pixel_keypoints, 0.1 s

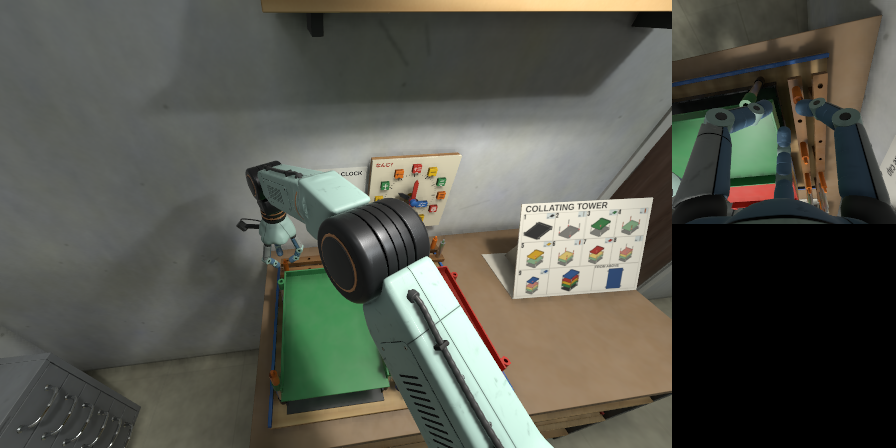R -151 96 726, 0 77 64, 55 -54 64, 32, tips 0 -24 147, 21 12 146, -21 12 146. Base. Head -8 40. Camera 710, 0 -76 -65

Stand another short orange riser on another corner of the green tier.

R441499532440556527454536532i500500500m500500500 B500500500
